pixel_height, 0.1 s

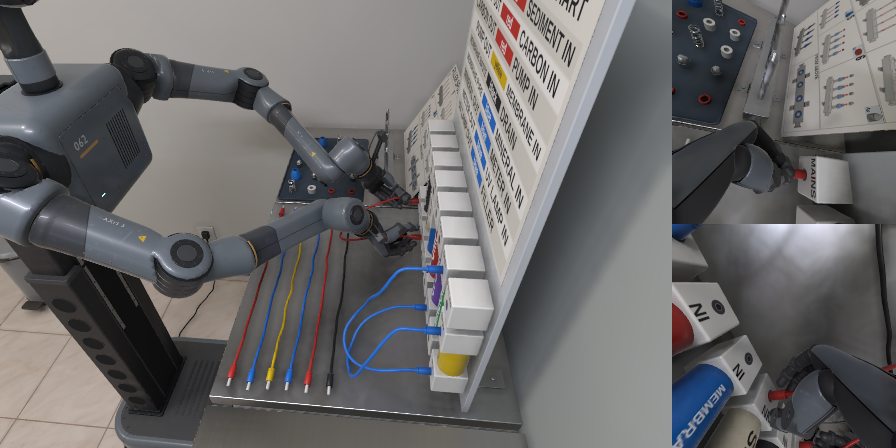R 165 712 746, 89 14 43, -15 99 -1, 30, tips 17 24 124, 26 70 125, 6 70 125, -15 70 121. L 167 709 894, 79 51 -35, 9 -65 -75, 0, tips 13 -46 123, 23 -47 123, 6 -54 126, -13 -47 121. Base. Camera 791, -2 67 74, 100 3 0

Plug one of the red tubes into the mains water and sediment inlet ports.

R410234079500500500501t500499500i500500500m500500500r500500500 L409197080500500499500t508469484i499514493m500515493r500500500 B500500500
